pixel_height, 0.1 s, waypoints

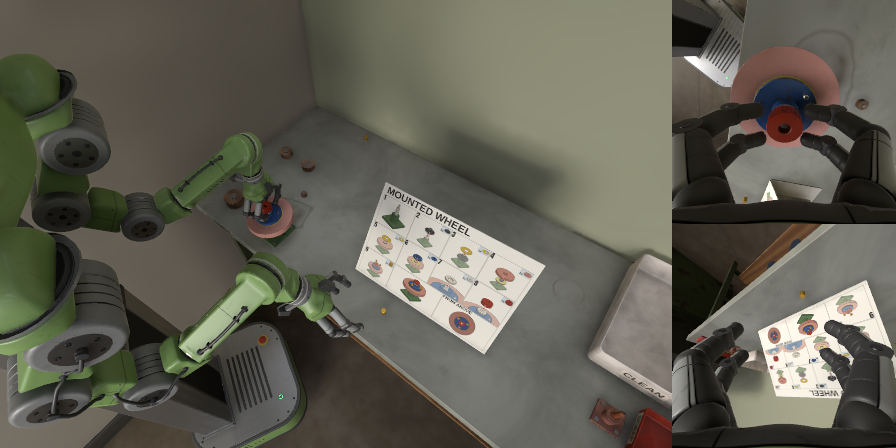R -44 802 320, 55 83 9, -23 5 97, 90, tips 19 -53 146, 18 53 146, -18 53 147, -18 -53 147. L -290 896 685, 0 100 0, 40 0 92, 39, tips 18 27 130, 18 -28 130, -18 -27 131, -18 27 131. Base. Camera 1017, -7 82 57, 100 8 0

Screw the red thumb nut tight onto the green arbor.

R345306215501501501501t500500500i500502500m500500500r500501500 L266208121500420500499t500500500i500500500m500500500r500500500 B500500500
